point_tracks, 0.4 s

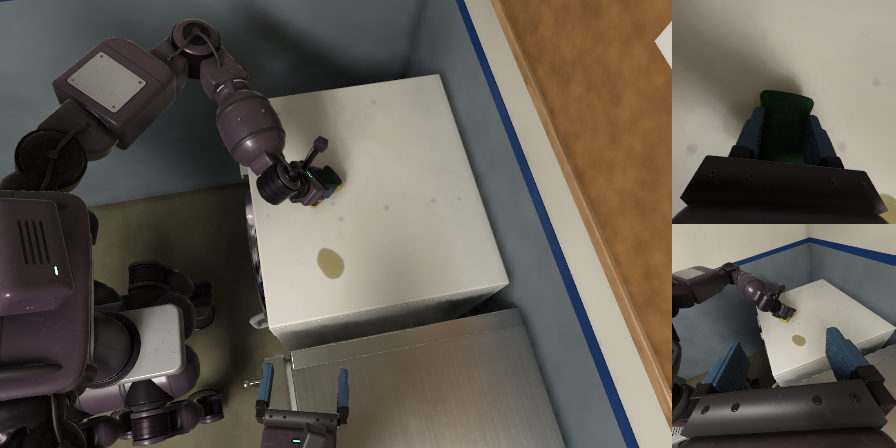R -43 219 642, 6 -82 57, 100 8 1, 94. L -34 -98 1073, 49 -9 87, 63 72 -28, 46. Camera 1843, 2 -37 -93
0: (295.5, 472.8, 0.574)
1: (264.6, 373.9, 0.641)
2: (344.7, 379.9, 0.642)
10: (292.1, 182.5, 0.968)
11: (329.6, 191.8, 1.063)
12: (312.3, 172.3, 1.082)

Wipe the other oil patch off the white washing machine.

0: (295.5, 472.7, 0.574)
1: (264.6, 373.8, 0.641)
2: (344.7, 379.8, 0.642)
10: (290.5, 193.7, 0.934)
11: (330.6, 209.2, 1.023)
12: (318.1, 186.2, 1.044)
